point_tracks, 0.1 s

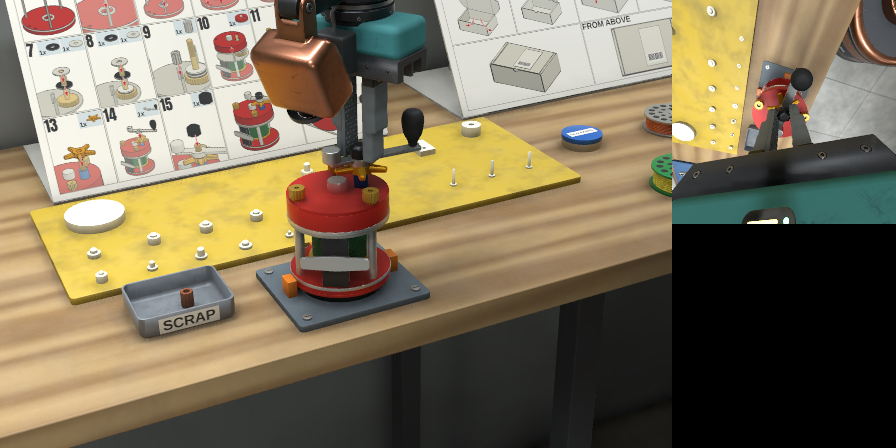R 22 -72 962, 3 89 46, 81 24 -53, 17. Base. Camera 515, -3 -89 -45
0: (356.3, 12.4, 0.907)
1: (342.5, 138.6, 0.972)
2: (376.4, 147.0, 0.952)
base: (0.000, 0.000, 0.000)

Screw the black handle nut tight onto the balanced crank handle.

0: (355.5, 12.8, 0.907)
1: (353.5, 137.5, 0.974)
2: (364.8, 149.0, 0.950)
